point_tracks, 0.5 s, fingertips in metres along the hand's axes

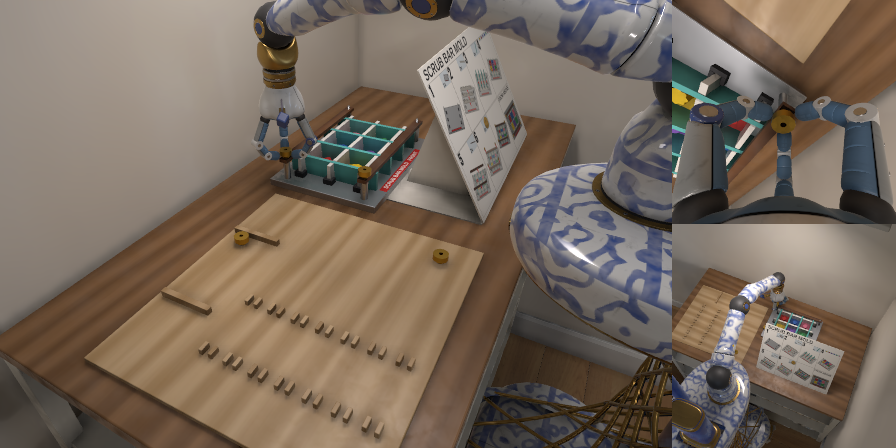R -102 -138 970, 1 81 58, -92 -22 32, 28, tips 0 -22 133, 19 11 133, -19 11 133. Base. Camera 522, -2 -81 -59
0: (280.2, 97.5, 0.900)
1: (295.4, 156.8, 0.962)
2: (274.2, 152.6, 0.978)
3 thumb: (0.000, -0.022, 0.133)
4 index: (0.019, 0.011, 0.133)
5 middle: (-0.019, 0.011, 0.133)
base: (0.000, 0.000, 0.000)

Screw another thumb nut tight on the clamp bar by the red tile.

0: (280.6, 97.5, 0.900)
1: (294.9, 151.1, 0.982)
2: (275.0, 158.2, 0.958)
3 thumb: (0.000, -0.023, 0.133)
4 index: (0.019, 0.011, 0.132)
